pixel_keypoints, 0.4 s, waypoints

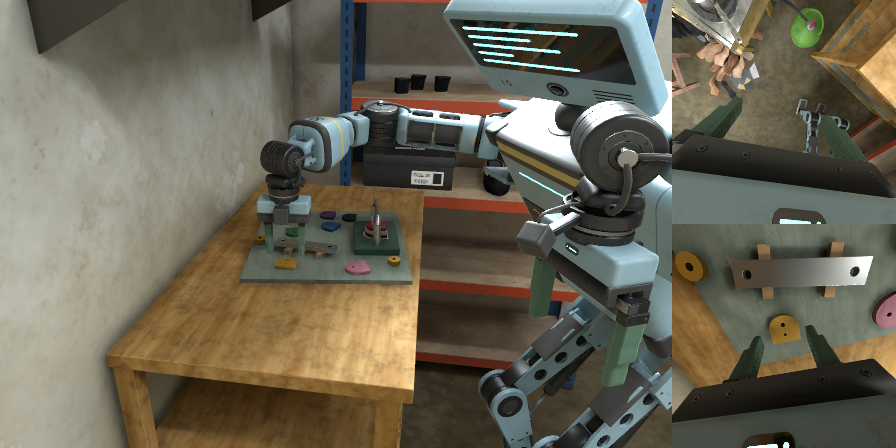R -112 55 1172, 0 92 40, 100 4 -8, 59. L 252 119 554, 0 92 40, -25 -39 89, 110. Base. Camera 575, 0 -92 -40

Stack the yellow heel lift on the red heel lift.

R449478510433549510468551510 B500500500
